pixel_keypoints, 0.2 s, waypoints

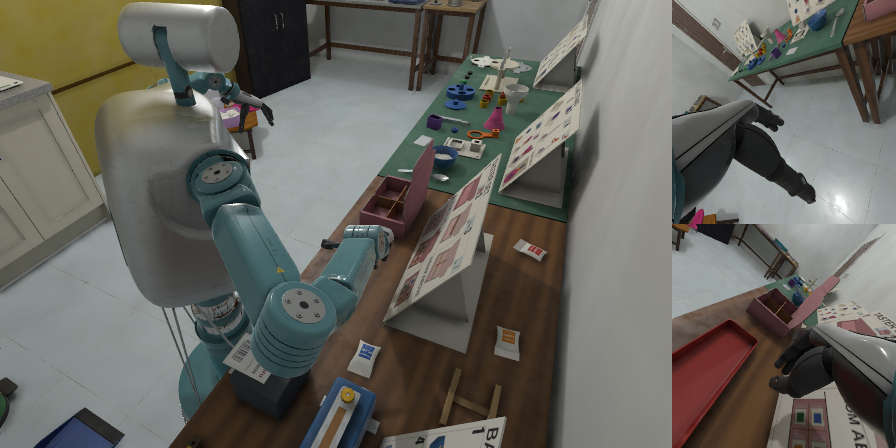R 102 88 946, 6 66 75, 47 -68 56, 14, tips 15 32 125, 21 61 125, 4 61 126. L -290 -355 1402, 3 76 65, -87 34 -36, 96, tips 15 12 123, 21 -106 124, 4 -106 125. Base. Camera 772, -2 -76 -65

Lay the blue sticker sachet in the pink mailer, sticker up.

R540529446536585450541573447t500500500i500501500m500500500 L414305500405359500434347500
